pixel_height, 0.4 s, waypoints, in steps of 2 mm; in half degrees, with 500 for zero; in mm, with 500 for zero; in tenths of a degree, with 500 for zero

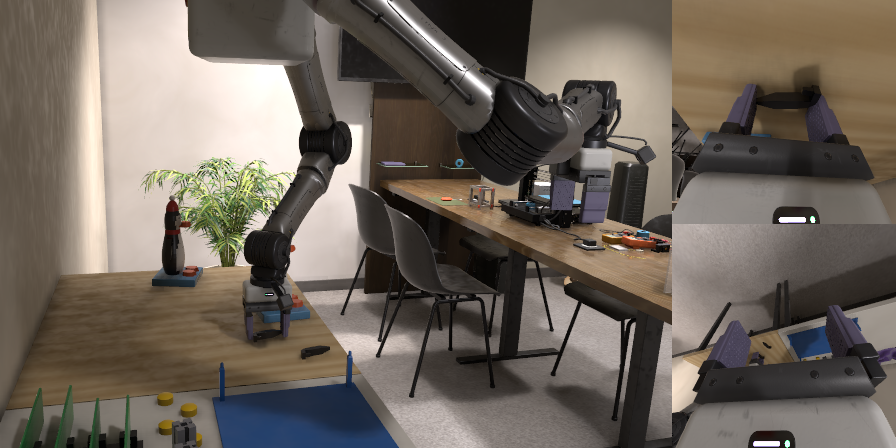R 407 187 1027, 0 100 0, 12 0 -99, 94. L -126 503 1228, 1 100 0, -96 1 -27, 61. Base. Camera 1323, 1 22 98, 100 -4 0

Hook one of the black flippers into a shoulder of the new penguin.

R575208568 L266314426503447474490 B500500500
